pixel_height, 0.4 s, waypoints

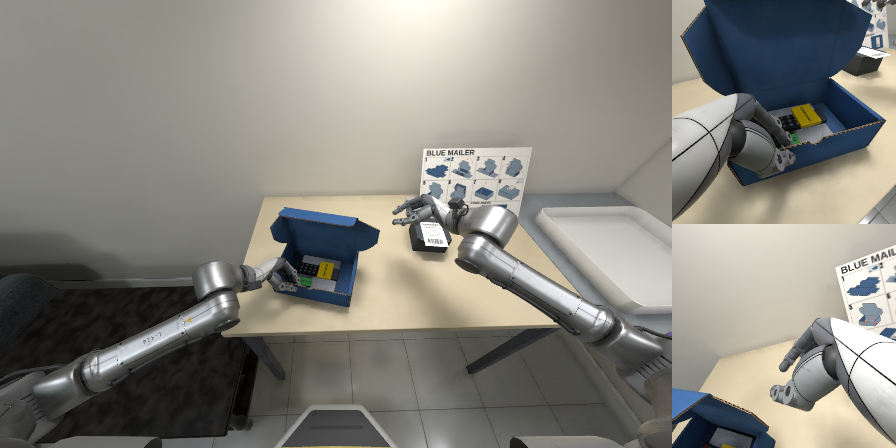R 177 442 472, -80 57 18, 22 0 98, 12, tips 15 31 134, 17 70 135, 6 47 80, -11 43 71. L -124 601 338, 52 85 -11, -21 0 -98, 0, tips 17 -44 134, 24 -56 135, 6 -57 134, -11 -57 132. Base. Head 0 45. Camera 665, 0 71 71, 100 0 0

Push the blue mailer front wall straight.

R396215223500500500501t500500500i499500500m500500500r500500500 L299285065500491500500t504463480i496521489m500509495r500506497 B500500500
